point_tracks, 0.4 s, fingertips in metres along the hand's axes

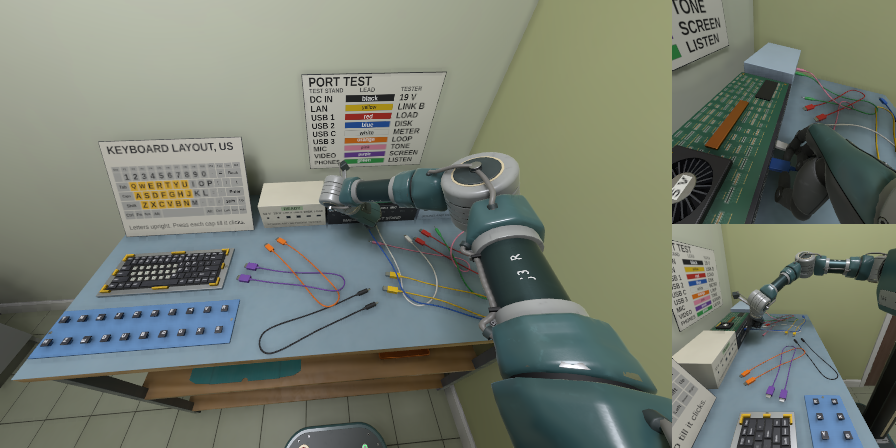R 95 -19 761, -4 34 94, 100 8 1, 6, tips 14 32 106, 18 61 109, 6 45 62, -10 43 55, -22 42 51. Base. Head -4 45. Camera 569, 0 -70 -71
0: (369.5, 202.5, 0.648)
1: (359.2, 217.2, 0.761)
2: (366.8, 217.8, 0.761)
3 thumb: (0.014, 0.032, 0.106)
4 index: (0.018, 0.061, 0.109)
5 middle: (0.006, 0.045, 0.062)
6 ring: (-0.010, 0.043, 0.055)
7 little: (-0.022, 0.042, 0.051)
base: (0.000, 0.000, 0.000)
head: (-0.070, 0.786)

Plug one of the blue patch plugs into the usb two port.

0: (383.5, 199.5, 0.607)
1: (368.0, 216.1, 0.718)
2: (377.6, 216.1, 0.721)
3 thumb: (0.016, 0.029, 0.107)
4 index: (0.018, 0.067, 0.108)
5 middle: (0.006, 0.045, 0.069)
6 ring: (-0.010, 0.041, 0.061)
7 little: (-0.022, 0.041, 0.054)
